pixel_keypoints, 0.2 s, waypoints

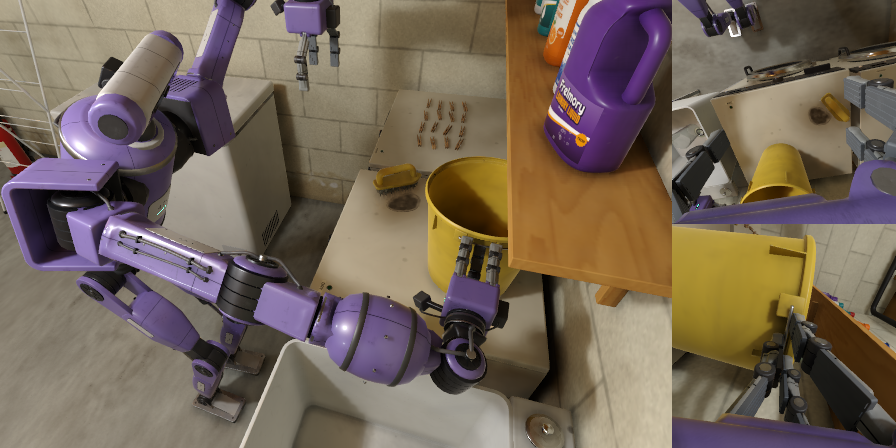R 278 52 752, 38 -66 65, -3 -71 -71, 3. L -48 -339 901, 4 72 70, 29 -68 68, 128. Camera 1668, -4 -72 -70

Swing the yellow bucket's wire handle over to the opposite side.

R632611500639547506644528493 L474197500
